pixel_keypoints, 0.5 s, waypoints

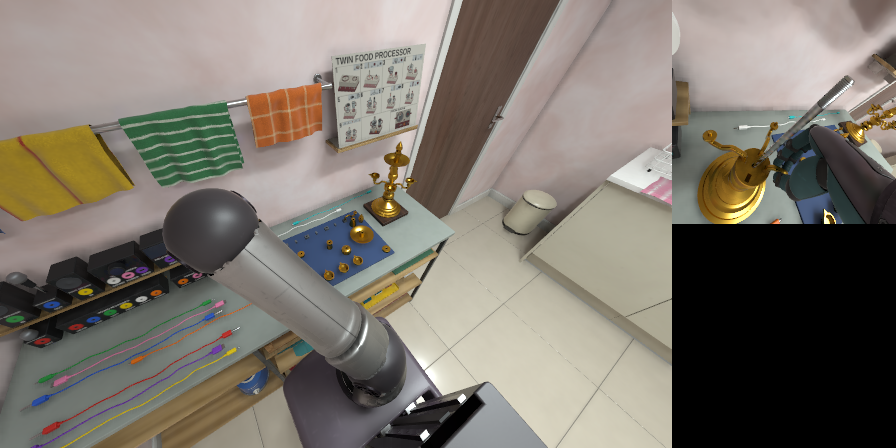R -317 101 800, -8 65 75, 25 -72 65, 4, tips 15 36 124, 24 55 126, 6 56 125, -10 43 56, -22 42 51. Base. Camera 1655, 0 -68 -74

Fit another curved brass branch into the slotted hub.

R405510516411544517413540509t501509497i499496499m500496499r500499500l500500500 B500500500
